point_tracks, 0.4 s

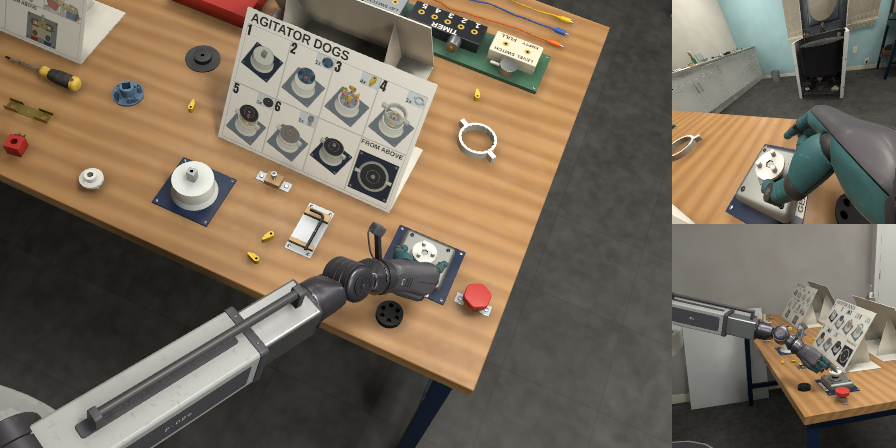R 171 65 1471, 22 -28 93, 93 36 -11, 41, tips 15 6 122, 15 88 122, 6 36 86, -8 31 78, -18 32 69. Camera 1377, 7 -51 -86
0: (416.0, 278.2, 1.359)
1: (408.5, 250.7, 1.475)
2: (438.2, 262.3, 1.468)
3: (0.015, 0.006, 0.122)
4: (0.015, 0.088, 0.122)
5: (0.006, 0.036, 0.086)
6: (-0.008, 0.031, 0.078)
7: (-0.018, 0.032, 0.069)

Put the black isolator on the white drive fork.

0: (379.0, 298.9, 1.331)
1: (388.2, 273.3, 1.447)
2: (414.3, 292.2, 1.432)
3: (0.015, 0.006, 0.121)
4: (0.015, 0.088, 0.123)
5: (0.006, 0.036, 0.087)
6: (-0.008, 0.032, 0.077)
7: (-0.018, 0.033, 0.070)
